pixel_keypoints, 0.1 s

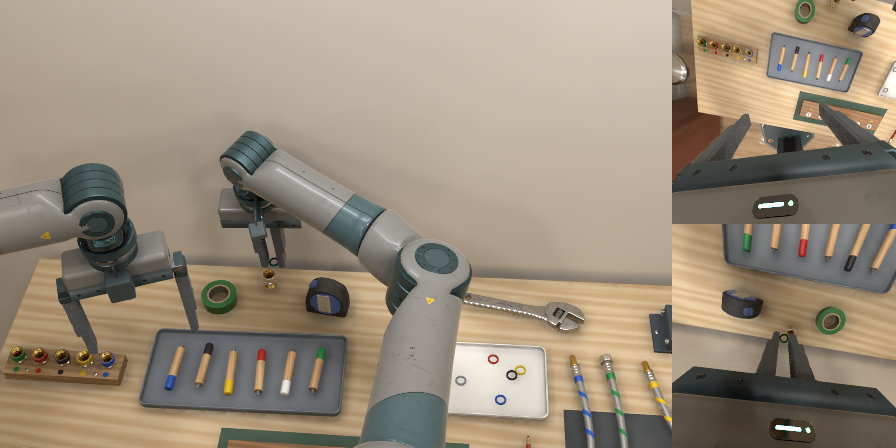R -108 58 1602, 8 59 80, -99 -1 11, 17. L -265 146 1281, 7 67 74, 97 -22 11, 128. Camera 1310, -7 -66 -74

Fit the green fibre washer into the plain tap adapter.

R421501518440561518422559518 L286575500360638500253676500
